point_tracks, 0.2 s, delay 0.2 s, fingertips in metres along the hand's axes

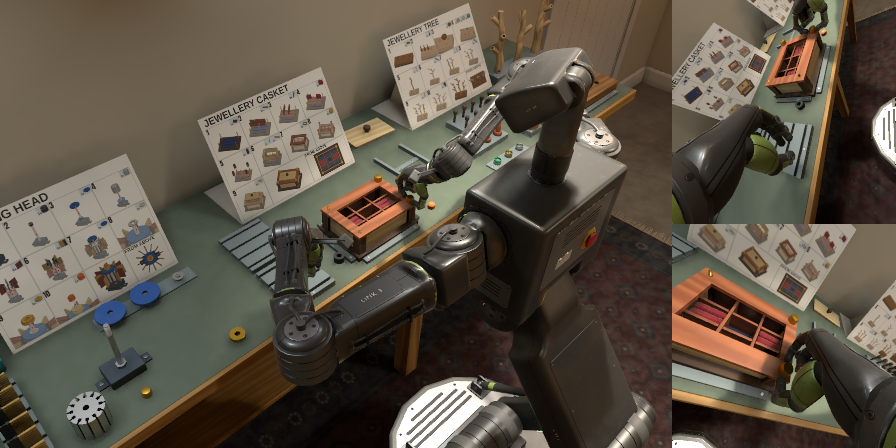R 193 -58 1630, -8 75 65, -55 -58 60, 15, tips 17 26 107, 18 66 108, 6 45 63, -10 43 56, -22 42 51. L -51 97 1392, 2 74 67, -13 66 -74, 13, tips 15 -33 124, 23 -61 125, 6 -61 126, -9 -40 66, -21 -39 59. Base. Camera 1125, -1 -75 -67
0: (415.7, 163.8, 1.552)
1: (412.5, 204.7, 1.620)
2: (404.2, 197.3, 1.641)
3 thumb: (0.017, 0.026, 0.107)
4 index: (0.018, 0.066, 0.108)
5 middle: (0.006, 0.045, 0.063)
6 ring: (-0.010, 0.043, 0.056)
7 little: (-0.022, 0.042, 0.051)
10: (309.6, 226.8, 1.311)
11: (311.1, 271.6, 1.379)
12: (313.5, 261.0, 1.404)
13 thumb: (0.015, -0.033, 0.124)
14 index: (0.023, -0.061, 0.125)
15 middle: (0.006, -0.061, 0.126)
16 ring: (-0.009, -0.040, 0.066)
17 little: (-0.021, -0.039, 0.059)
base: (0.000, 0.000, 0.000)

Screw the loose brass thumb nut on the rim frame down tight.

0: (416.2, 163.5, 1.551)
1: (414.5, 201.5, 1.629)
2: (402.0, 199.6, 1.630)
3 thumb: (0.017, 0.027, 0.106)
4 index: (0.018, 0.067, 0.108)
5 middle: (0.006, 0.043, 0.073)
6 ring: (-0.010, 0.041, 0.063)
7 little: (-0.021, 0.039, 0.057)
10: (309.6, 226.7, 1.312)
11: (311.0, 271.6, 1.379)
12: (313.4, 260.9, 1.404)
13 thumb: (0.015, -0.032, 0.124)
14 index: (0.024, -0.062, 0.126)
17 little: (-0.021, -0.040, 0.059)
